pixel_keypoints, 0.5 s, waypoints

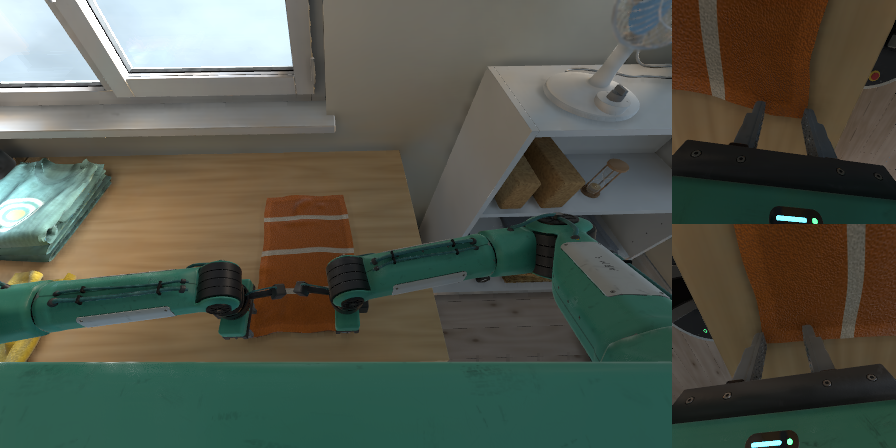R 21 221 672, 0 58 81, -3 -81 58, 42. L -201 230 664, 0 58 82, 3 82 -58, 43. Base. Head 0 54. Camera 1454, 0 -58 -81

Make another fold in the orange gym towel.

R509612518509659516507621515 L401621516413668514416628513
